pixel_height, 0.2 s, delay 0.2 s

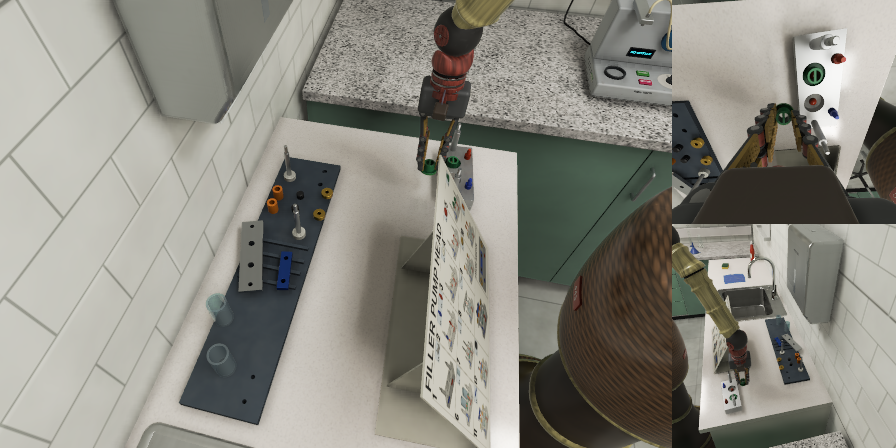R 200 689 682, -3 99 -13, 97 -1 -24, 23. Base. Camera 779, -1 81 59, 100 1 0

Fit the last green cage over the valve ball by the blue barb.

R453163081496476502494
